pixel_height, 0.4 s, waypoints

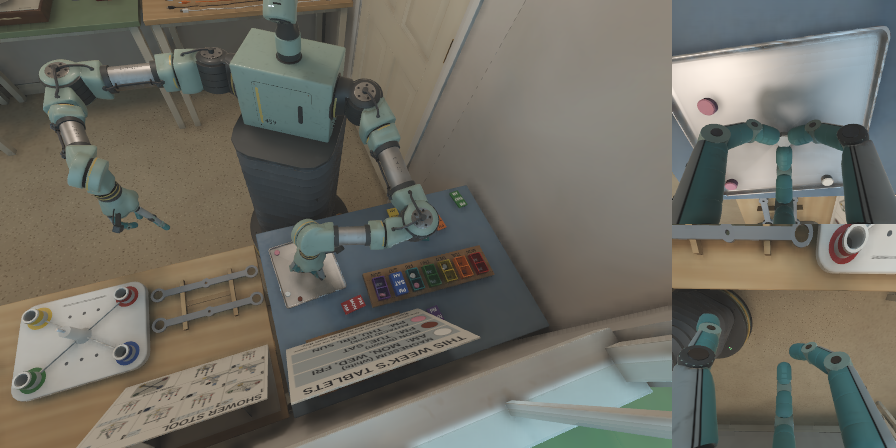R -533 860 444, 0 100 0, -98 0 21, 62, tips 0 -85 146, 13 8 147, -14 8 147. L -13 946 335, 0 100 0, 70 0 -71, 11, tips 0 13 131, 12 -7 131, -12 -7 131. Base. Camera 959, 7 88 47, 100 -7 0

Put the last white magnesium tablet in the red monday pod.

R138219099500500500499t500501500i500500500m500500500 L337262053500500500489t500494496i490505493m509505494 B500500500
